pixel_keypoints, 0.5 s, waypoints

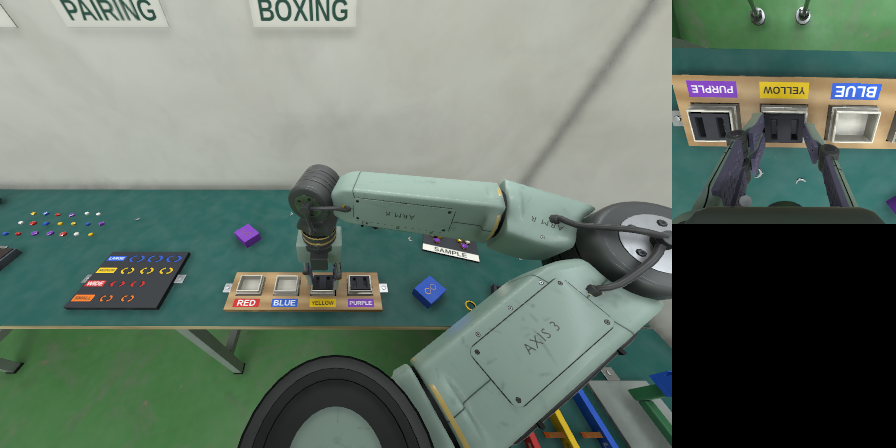R -31 126 525, 0 71 70, -100 1 -1, 46. Base. Head 0 45. Camera 506, 0 -71 -71

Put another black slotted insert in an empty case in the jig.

R483529500503578500469579500 B500500500
